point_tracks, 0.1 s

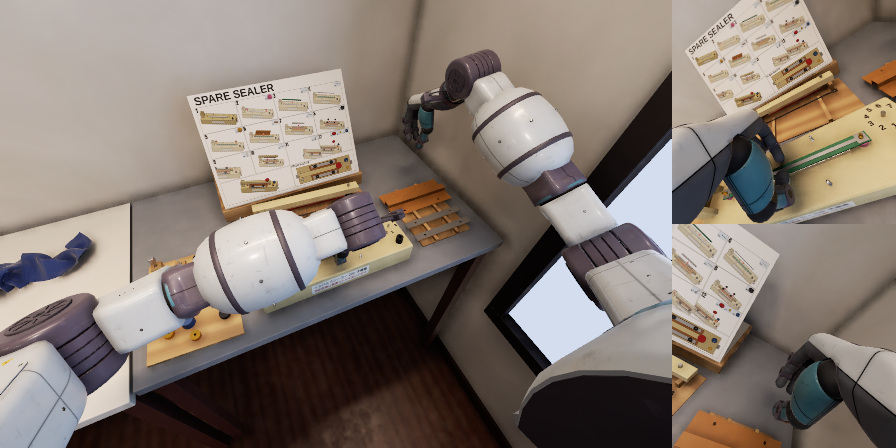R 229 -243 883, 0 66 75, -31 -71 63, 21, tips 21 37 154, 33 79 154, 9 79 155. L -14 68 750, -1 68 73, 54 62 -57, 5, tips 24 -41 133, 26 -78 135, 9 -54 91. Base. Head -24 48. Camera 1497, 0 -66 -75
0: (424.4, 96.8, 0.793)
1: (418.7, 141.5, 0.870)
2: (411.9, 133.7, 0.896)
3: (0.021, 0.037, 0.154)
4: (0.033, 0.079, 0.154)
5: (0.009, 0.079, 0.155)
10: (329.1, 216.5, 0.662)
11: (332.1, 254.5, 0.743)
12: (326.7, 247.7, 0.757)
13: (0.024, -0.041, 0.133)
14: (0.026, -0.078, 0.135)
15: (0.009, -0.054, 0.091)
base: (0.000, 0.000, 0.000)
head: (-0.419, 0.845)

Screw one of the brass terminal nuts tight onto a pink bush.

0: (424.4, 96.8, 0.793)
1: (418.7, 141.5, 0.871)
2: (411.9, 133.7, 0.896)
4: (0.033, 0.078, 0.154)
10: (328.3, 212.3, 0.651)
11: (331.4, 251.3, 0.732)
12: (326.1, 244.6, 0.746)
13: (0.024, -0.040, 0.133)
14: (0.026, -0.076, 0.135)
15: (0.009, -0.054, 0.093)
